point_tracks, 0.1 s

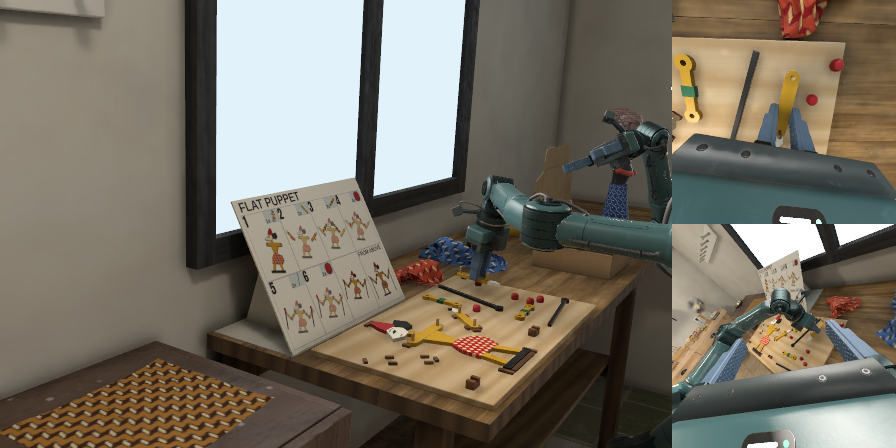R 577 -147 1672, -91 31 -27, -22 19 96, 110. L 332 117 1667, -16 93 33, 72 -12 69, 17. Base. Camera 514, 4 -98 -22
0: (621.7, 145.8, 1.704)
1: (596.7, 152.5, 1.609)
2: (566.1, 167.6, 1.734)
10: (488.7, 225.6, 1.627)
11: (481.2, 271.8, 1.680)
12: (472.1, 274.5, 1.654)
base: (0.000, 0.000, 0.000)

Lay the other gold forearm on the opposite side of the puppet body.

0: (621.7, 145.8, 1.704)
1: (596.6, 152.5, 1.609)
2: (566.0, 167.7, 1.734)
10: (483.3, 218.3, 1.586)
11: (475.5, 266.5, 1.633)
12: (469.1, 267.5, 1.622)
